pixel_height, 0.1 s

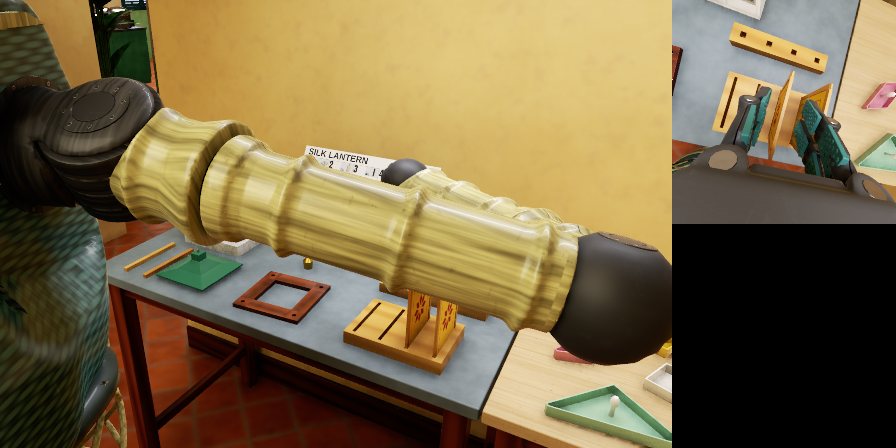R 176 521 975, 24 88 41, 87 -1 -49, 43. Base. Camera 718, 0 41 91, 100 0 0

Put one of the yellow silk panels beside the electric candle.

R421275170500500500486 B500500500
